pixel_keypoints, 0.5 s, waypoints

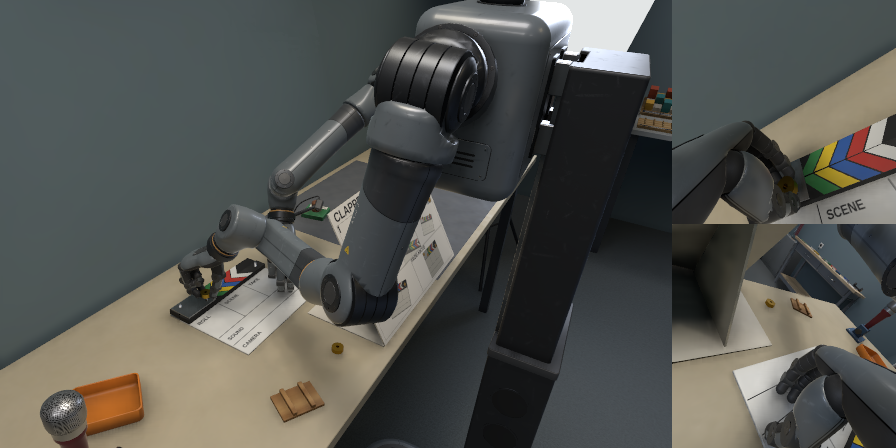R -116 134 1171, -4 87 49, 1 49 -87, 34, tips 17 22 124, 26 72 124, 6 72 124, -13 40 66. L -288 146 1082, -5 88 48, 95 19 -24, 15, tips 16 -28 124, 25 -61 125, 6 -60 124, -13 -42 57. Base. Camera 711, 4 -87 -49

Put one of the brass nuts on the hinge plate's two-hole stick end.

R450521504452574505450596500t499499500i500500500m500501500r500500500 L365532504374602506365600502t502482495i499510497m500507497r500501500 B500500500
